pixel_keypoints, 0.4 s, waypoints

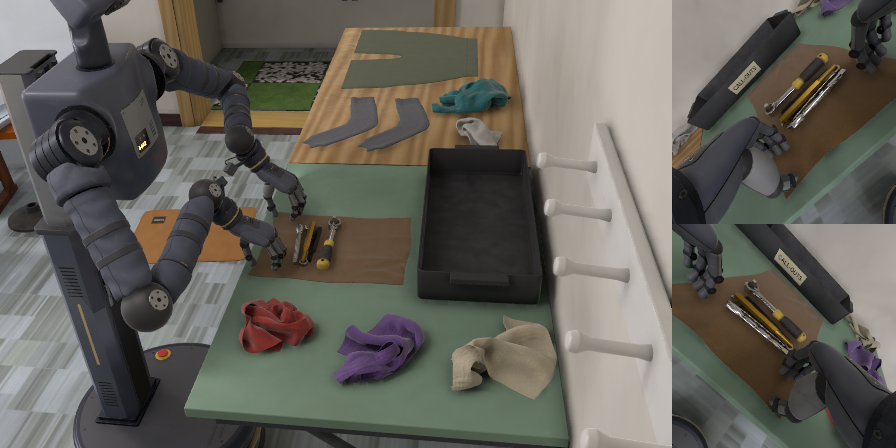R -169 85 1691, 6 83 55, 100 -6 -1, 34, tips 15 22 124, 21 71 125, 4 71 125, -13 72 122, -28 74 109. L -134 -27 1859, 6 83 56, -95 -13 30, 34, tips 15 -22 124, 21 -71 125, 4 -72 125, -13 -72 121, -28 -74 109. Base. Camera 1019, -6 -83 -55

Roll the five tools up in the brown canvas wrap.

R421492502415557502441555502t500500500i500500500m500500500r500501500l500500500 L443425501440483501456487502t500500500i500500500m500500500r500500500l500500500 B500500500
